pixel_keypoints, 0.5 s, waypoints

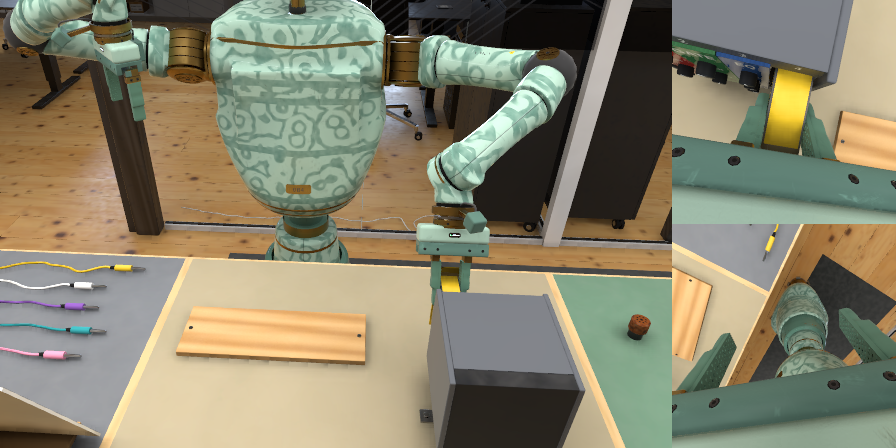R -396 -229 1040, -2 83 56, -61 -45 65, 110. L 186 122 903, -4 100 8, -100 -4 4, 32. Base. Camera 757, 1 -83 -56

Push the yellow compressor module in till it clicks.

R279224501 L615497502590604501632606501 B500500500
